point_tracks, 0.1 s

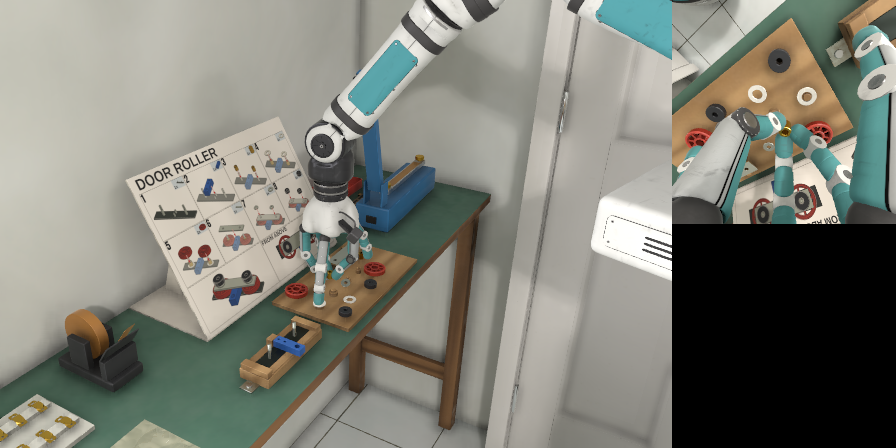R -10 85 1182, 0 90 44, -87 -22 44, 8, tips 0 -11 147, 90 -29 145, 8 10 147, -7 10 147, -90 -29 145. Camera 665, 1 -90 -44
0: (329.7, 209.8, 1.129)
1: (336.3, 271.5, 1.176)
2: (323.0, 267.6, 1.188)
3: (0.000, -0.011, 0.147)
4: (0.090, -0.029, 0.145)
5: (0.008, 0.010, 0.147)
6: (-0.007, 0.010, 0.147)
7: (-0.090, -0.029, 0.145)

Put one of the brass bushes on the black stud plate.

0: (314.0, 219.7, 1.081)
1: (319.5, 283.1, 1.130)
2: (309.7, 280.1, 1.138)
3: (0.000, -0.005, 0.143)
5: (0.004, 0.006, 0.144)
6: (-0.004, 0.006, 0.144)
